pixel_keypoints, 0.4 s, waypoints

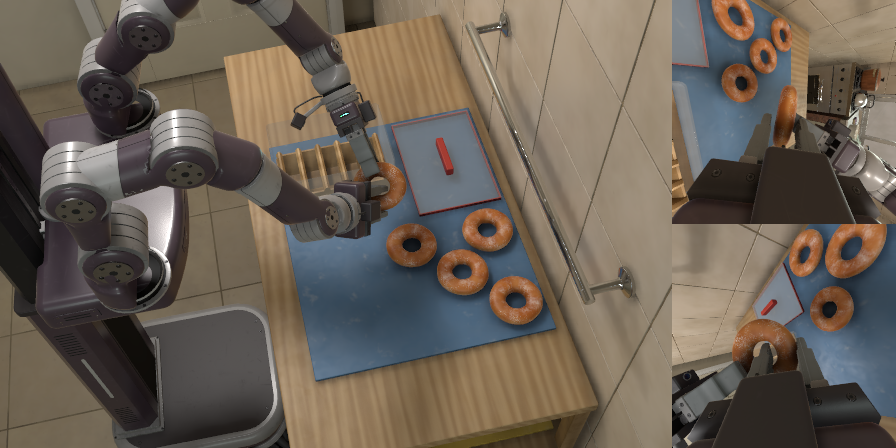R 78 -42 1485, 51 -16 85, 0 98 19, 36. L 65 -104 1481, 41 90 12, -11 18 -98, 36. Base. Camera 1392, -8 -56 -83

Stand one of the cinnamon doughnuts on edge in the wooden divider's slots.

R509479500541444500541485500 L507325500533417502535412498 B500500500
